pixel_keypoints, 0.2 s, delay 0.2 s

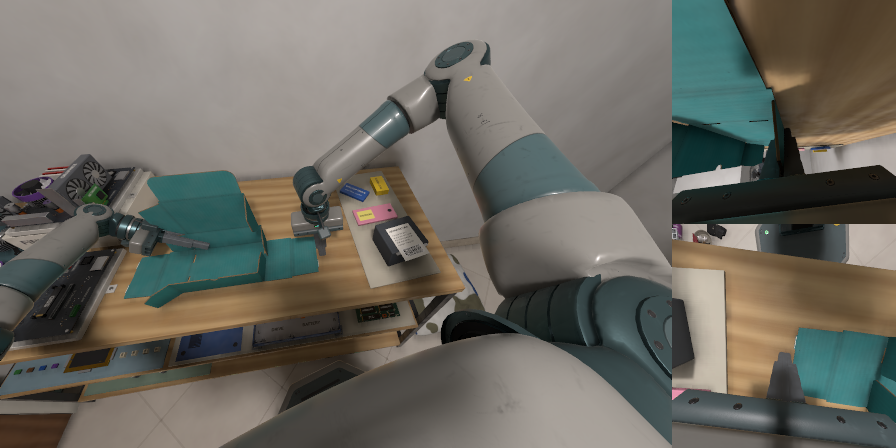R -43 82 691, 4 63 77, -99 14 -7, 0. L -411 63 705, 84 28 47, -15 -70 69, 3. Base. Head -24 50. Camera 607, 0 -64 -77

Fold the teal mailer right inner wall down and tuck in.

R481505518489539516480542515 L326518511371529504370533514 B500500500
